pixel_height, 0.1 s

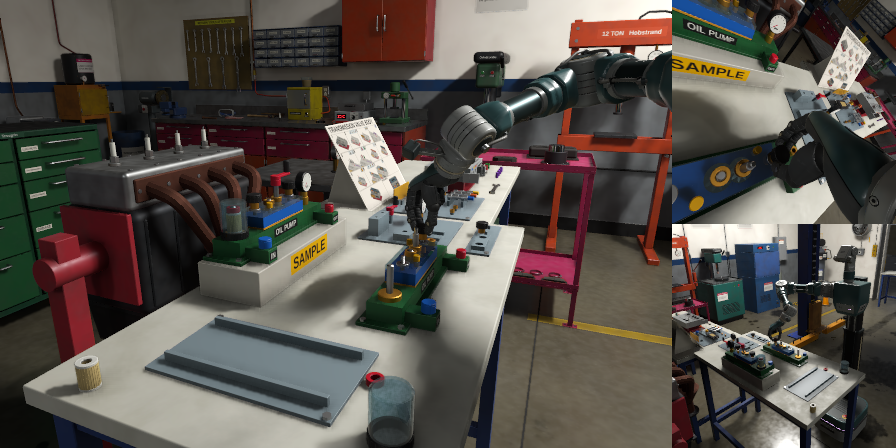R 173 283 938, 0 100 0, -38 0 93, 21, tips 15 27 124, 24 63 125, 6 63 125, -9 41 57, -21 41 51. Base. Camera 392, 0 28 96, 100 1 0

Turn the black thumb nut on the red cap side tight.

R422226107500556499485t502516496i499492498m500493497r499501499l500500500 B500500500
